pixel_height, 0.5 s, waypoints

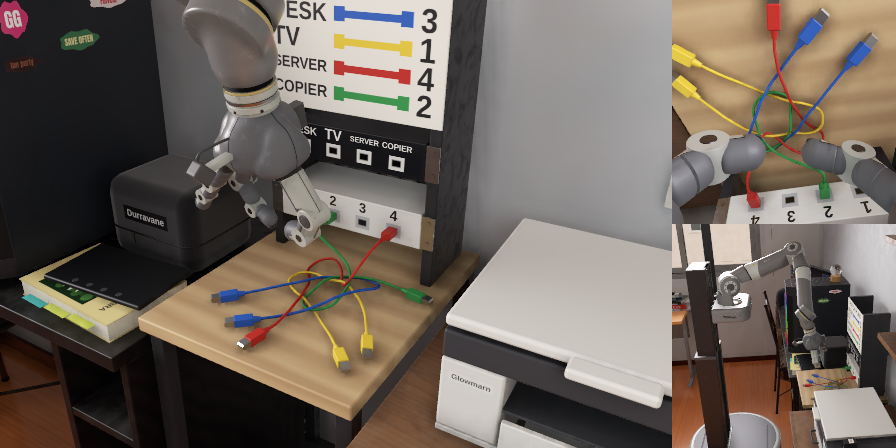R -67 357 722, 13 97 20, -72 -5 69, 24, tips 0 -25 158, 30 125 157, 0 23 160, -30 119 162. Camera 495, 0 44 90, 100 0 0

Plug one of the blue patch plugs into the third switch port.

R266240128513586470499t500500500i500500500m500501500r500506494
